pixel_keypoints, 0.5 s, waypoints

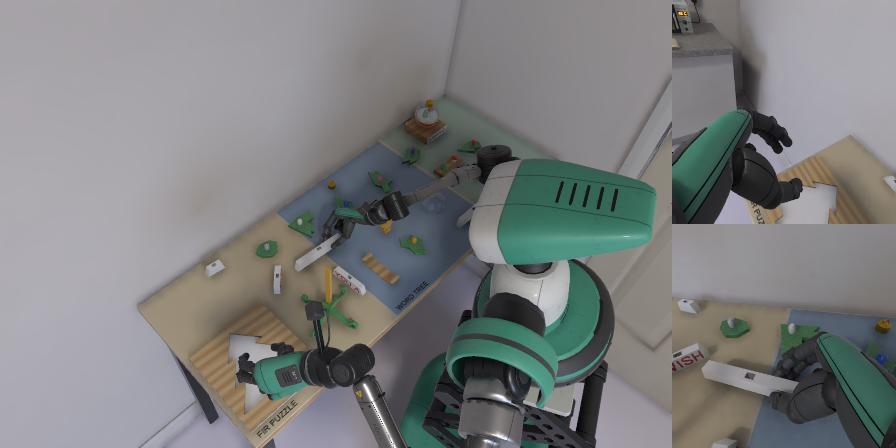R -14 48 1509, -47 81 36, -64 -59 49, 11, tips 16 33 124, 24 59 125, 6 58 125, -10 40 63, -21 39 57. L -139 245 1025, -35 -4 93, 87 -38 31, 40, tips 15 -19 124, 24 -74 125, 7 -74 125, -10 -40 66, -21 -39 60. Base. Camera 1235, 0 -63 -78

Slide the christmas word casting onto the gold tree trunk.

R510451487487508476484502476t502520492i498490496m500491496r500500495l500500496 L442721500439683499412703501t500500500i500500500m500500500r500500500l500500500 B500500500
